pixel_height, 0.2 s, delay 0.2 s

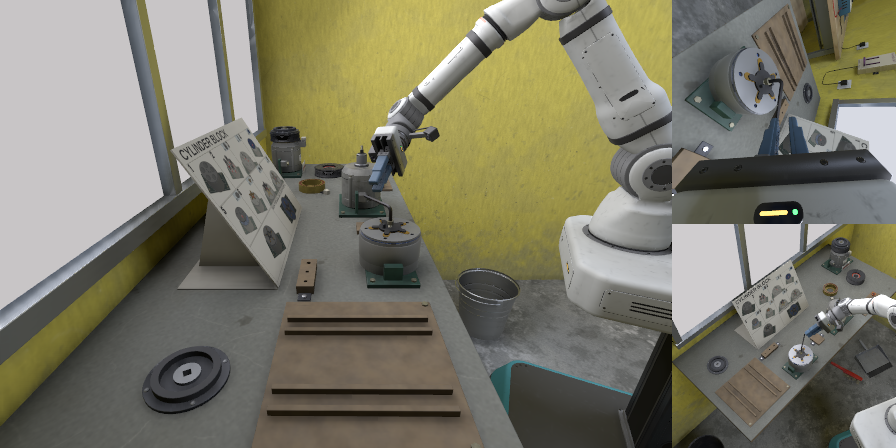R 84 220 716, -38 52 -76, -36 -84 -40, 13. Base. Camera 369, 0 40 92, 100 1 0

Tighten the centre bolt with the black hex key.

R376176172560440514487 B500500500
